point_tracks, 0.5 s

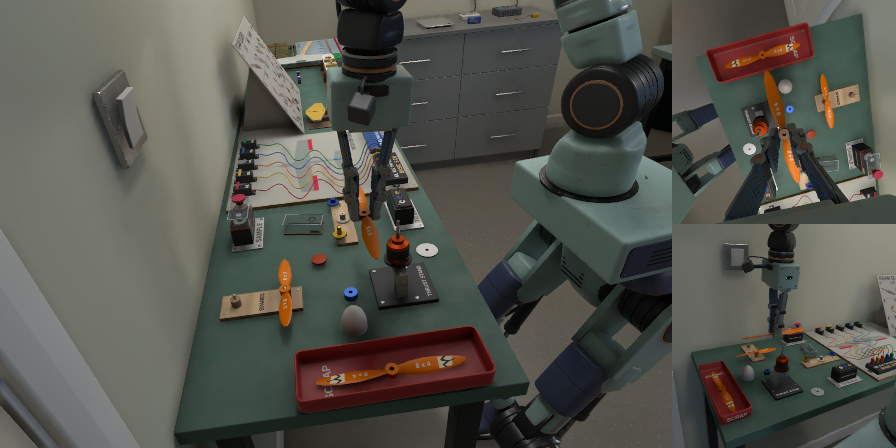R 40 -28 609, 1 82 57, -99 7 -9, 17. Camera 494, -8 -82 -57
0: (366.3, 121.5, 0.541)
1: (376.5, 202.4, 0.611)
2: (350.7, 204.2, 0.607)

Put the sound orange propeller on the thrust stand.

0: (403.4, 119.0, 0.545)
1: (404.4, 200.0, 0.614)
2: (390.5, 201.0, 0.612)
